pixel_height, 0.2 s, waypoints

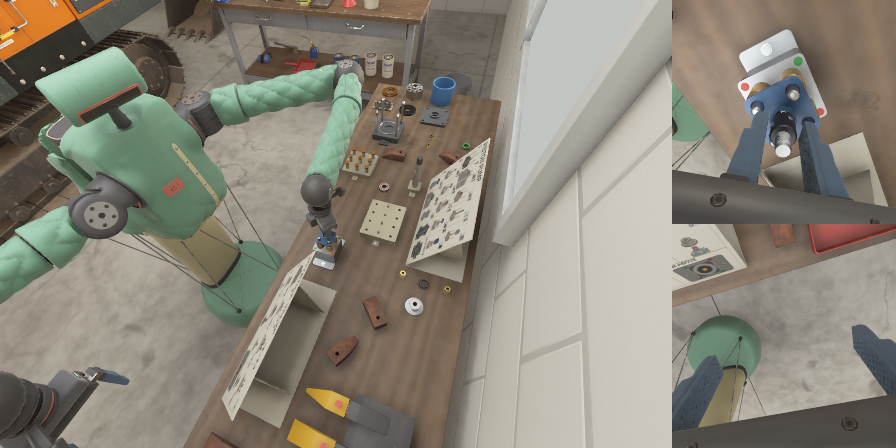R -500 625 19, 0 100 0, -42 0 -91, 110. L -105 835 534, 0 100 0, 49 0 -87, 28. Base. Camera 984, -7 83 56, 100 8 0

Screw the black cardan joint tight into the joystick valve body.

R096412359500500500500 L324230149499500499484 B500500500
